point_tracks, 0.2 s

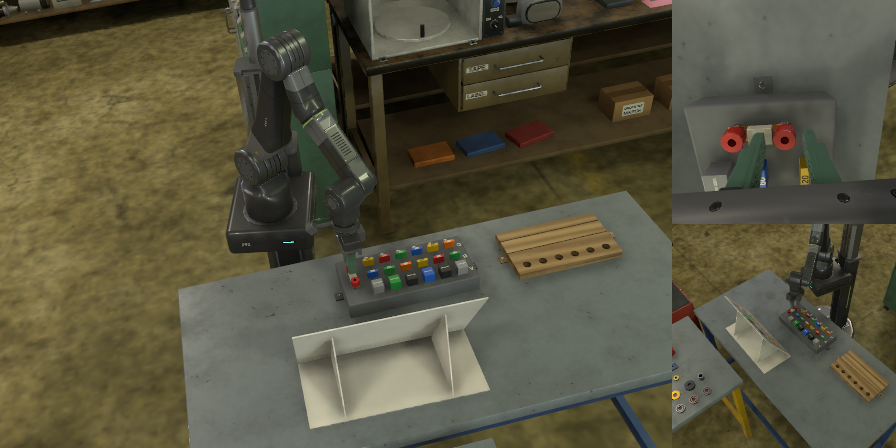R 36 104 1924, 9 76 64, -25 -61 75, 36. Base. Camera 1406, -9 -76 -64
0: (345.0, 228.0, 1.847)
1: (351.7, 269.6, 1.903)
2: (346.1, 255.9, 1.945)
base: (0.000, 0.000, 0.000)

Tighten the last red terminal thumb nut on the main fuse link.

0: (345.1, 217.0, 1.826)
1: (353.2, 262.6, 1.872)
2: (345.1, 243.0, 1.933)
